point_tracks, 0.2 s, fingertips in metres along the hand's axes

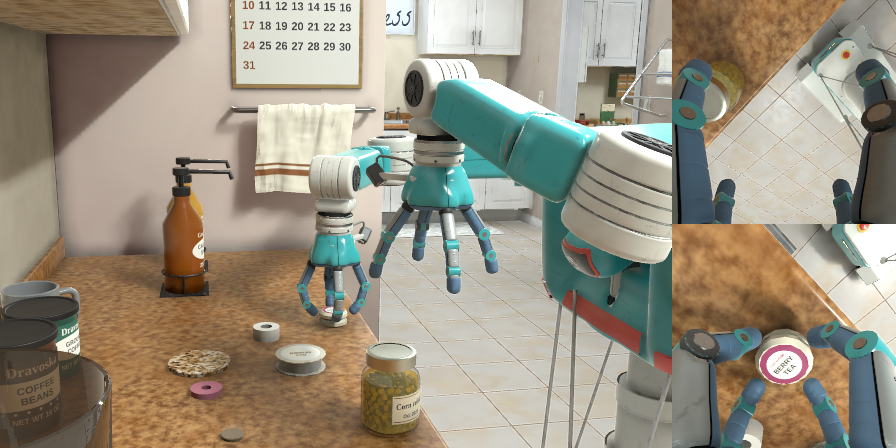R -4 136 1160, -1 98 20, 16 20 -97, 50, tips 0 -32 123, 32 0 123, 0 32 123, -32 0 123. L 120 52 869, -1 98 20, -16 -20 97, 126, tips 0 73 123, 73 0 123, 0 -73 123, -73 0 123. Camera 395, 1 -98 -20
0: (333.2, 234.6, 1.136)
1: (329.1, 300.2, 1.194)
2: (336.0, 313.6, 1.126)
3 thumb: (0.000, -0.032, 0.123)
4 index: (0.032, 0.000, 0.123)
5 middle: (0.000, 0.032, 0.123)
6 ring: (-0.032, 0.000, 0.123)
10: (436.9, 168.0, 0.845)
11: (417.0, 251.6, 0.940)
12: (452.8, 282.9, 0.799)
13 thumb: (0.000, 0.073, 0.123)
14 index: (0.073, 0.000, 0.123)
15 middle: (0.000, -0.073, 0.123)
16 ring: (-0.073, 0.000, 0.123)

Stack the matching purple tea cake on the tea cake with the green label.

0: (333.1, 230.7, 1.134)
1: (328.0, 294.7, 1.202)
2: (337.0, 312.1, 1.113)
3 thumb: (0.000, -0.044, 0.123)
4 index: (0.044, 0.000, 0.123)
5 middle: (0.000, 0.044, 0.123)
6 ring: (-0.044, 0.000, 0.123)
10: (437.0, 168.0, 0.845)
11: (417.0, 251.7, 0.940)
12: (452.7, 282.9, 0.799)
